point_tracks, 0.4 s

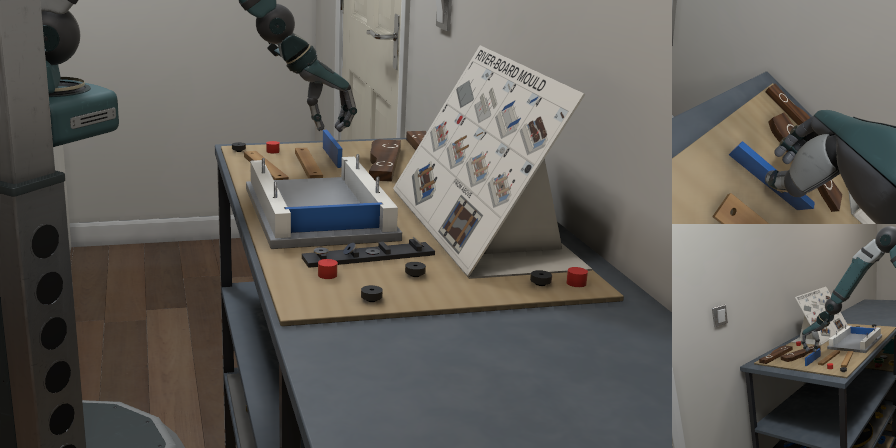R -13 -206 1950, -1 94 33, 98 -5 19, 22, tips 15 28 124, 21 65 125, 4 66 126. Base. Camera 1405, 2 -94 -34
0: (329.5, 64.6, 1.911)
1: (318.7, 123.1, 1.946)
2: (338.9, 122.5, 1.954)
3: (0.015, 0.028, 0.124)
4: (0.021, 0.065, 0.125)
5: (0.004, 0.066, 0.126)
base: (0.000, 0.000, 0.000)

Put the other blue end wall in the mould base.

0: (330.2, 74.4, 1.919)
1: (319.3, 132.3, 1.956)
2: (339.3, 131.7, 1.964)
3: (0.016, 0.028, 0.124)
base: (0.000, 0.000, -0.001)
